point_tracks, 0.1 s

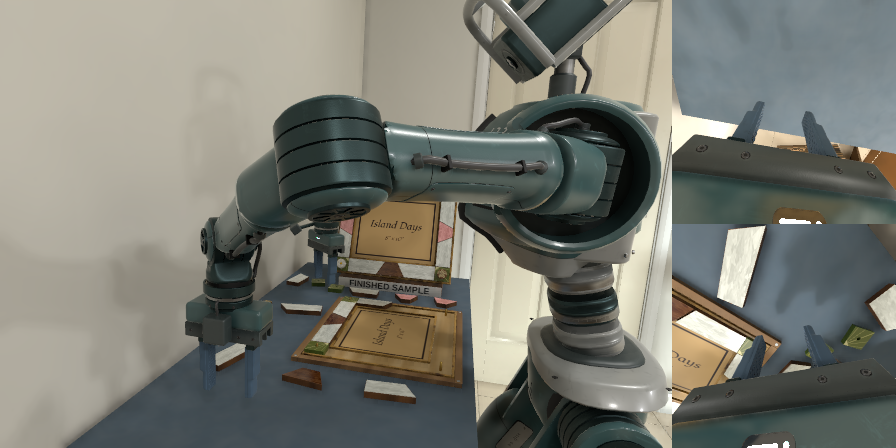R -30 139 1247, -3 98 18, -55 -17 82, 54. L -150 226 662, -4 98 18, 96 8 -25, 54. Base. Camera 430, 4 -98 -18
0: (325.1, 231.2, 1.226)
1: (331.3, 278.8, 1.217)
2: (316.5, 271.7, 1.277)
10: (228.6, 301.4, 0.640)
11: (252.9, 386.5, 0.652)
12: (205.6, 377.8, 0.671)
base: (0.000, 0.000, 0.000)

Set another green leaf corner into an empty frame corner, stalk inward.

0: (321.9, 227.9, 1.283)
1: (325.2, 273.6, 1.270)
2: (316.4, 266.5, 1.338)
10: (228.6, 301.5, 0.640)
11: (252.8, 386.6, 0.652)
12: (205.5, 377.8, 0.671)
